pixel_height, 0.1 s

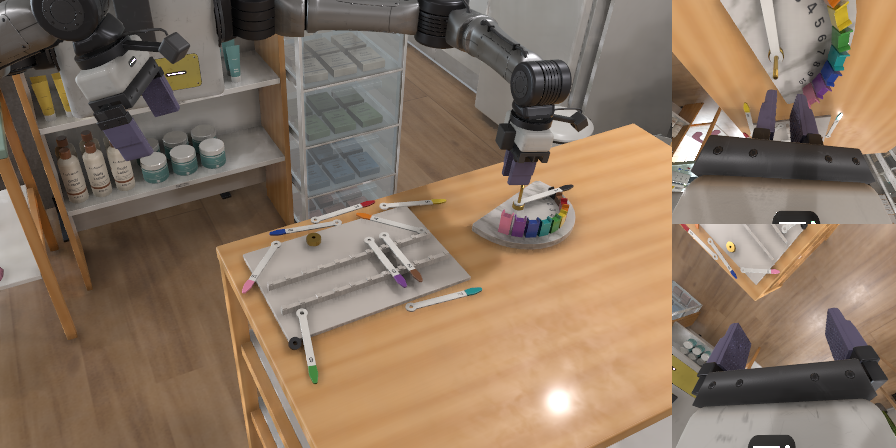R -242 432 725, 34 94 -2, -14 3 -99, 94. L 320 663 946, -6 100 -5, 12 -5 -99, 20. Base. Camera 768, 0 64 77, 100 0 0

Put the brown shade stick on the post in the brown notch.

R149125335 L486185101500536494500 B500500500
